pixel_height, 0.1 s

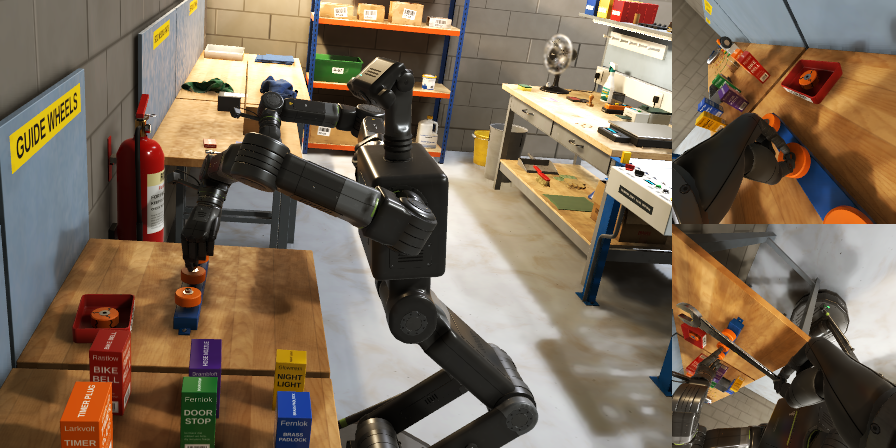R -145 558 1871, 10 0 -99, 0 100 0, 0, tips 16 39 123, 17 49 125, 6 45 63, -10 43 56, -22 42 51. L -259 703 1471, 0 100 0, 18 0 98, 1, tips 15 -35 124, 16 -59 125, 7 -44 72, -10 -40 64, -21 -39 57. Base. Camera 782, 4 36 93, 100 -10 0

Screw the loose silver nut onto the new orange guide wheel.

R263159225500500500500t502529485i506471484m500500500r500499500l500500500 L192263080500559500499t501489497i502511496m500500497r500500497l501500498 B500500500
